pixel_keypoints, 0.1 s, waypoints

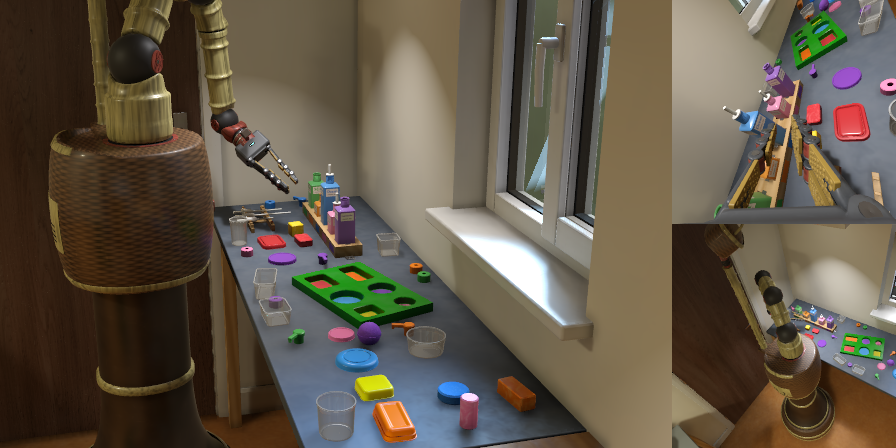R -138 -121 2573, 69 66 -29, -72 65 -24, 24. Camera 1633, 0 -95 -32

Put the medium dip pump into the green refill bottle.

R416382508437432512425442521
